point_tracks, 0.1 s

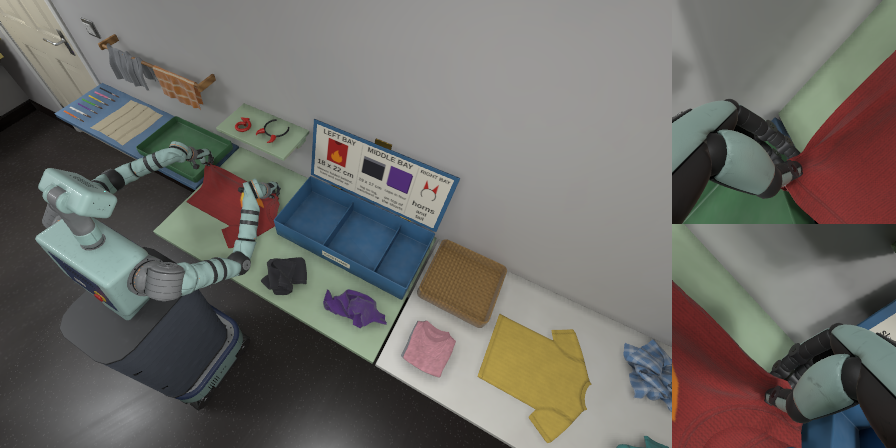R -275 -123 1616, 4 50 87, 51 -76 41, 0, tips 13 35 103, 20 46 104, 4 48 105. L -595 -282 1721, 3 49 87, -50 76 -41, 0, tips 13 -37 102, 18 -49 105, 2 -46 103. Base. Camera 1385, 1 -56 -83
0: (267.1, 178.8, 1.512)
1: (271.4, 196.7, 1.612)
2: (274.0, 193.4, 1.620)
3: (0.013, 0.035, 0.103)
4: (0.020, 0.046, 0.104)
5: (0.004, 0.048, 0.105)
10: (199.3, 145.7, 1.616)
11: (206.9, 164.5, 1.717)
12: (209.6, 161.5, 1.725)
13: (0.013, -0.037, 0.102)
14: (0.018, -0.049, 0.105)
15: (0.002, -0.046, 0.103)
base: (0.000, 0.000, 0.000)

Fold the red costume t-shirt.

0: (264.8, 175.6, 1.483)
1: (269.9, 193.2, 1.586)
2: (272.6, 189.8, 1.593)
3: (0.017, 0.061, 0.088)
4: (0.016, 0.029, 0.096)
5: (0.004, 0.038, 0.100)
10: (195.7, 142.0, 1.587)
11: (204.4, 160.6, 1.690)
12: (207.2, 157.5, 1.697)
13: (0.017, -0.061, 0.089)
14: (0.017, -0.029, 0.096)
15: (0.003, -0.038, 0.100)
